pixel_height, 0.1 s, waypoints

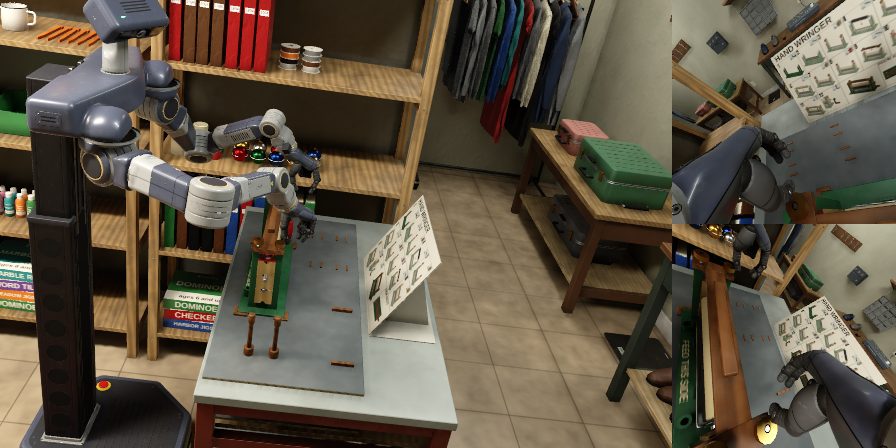R 8 881 1573, 0 100 0, 71 0 70, 32, tips 18 27 123, 24 74 125, 7 74 125, -10 41 66, -22 39 59. L 16 880 1904, 0 100 0, -97 0 -26, 31, tips 11 -29 123, 23 -75 125, 7 -75 125, -10 -40 66, -21 -39 60. Base. Camera 1114, 7 46 89, 99 -14 0

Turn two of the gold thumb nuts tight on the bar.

R292240232500500500503t495495500i500500500m500500500r500500500l501500500 L299189232500501499504t507505501i500500500m500500500r500500500l500500500 B500500500
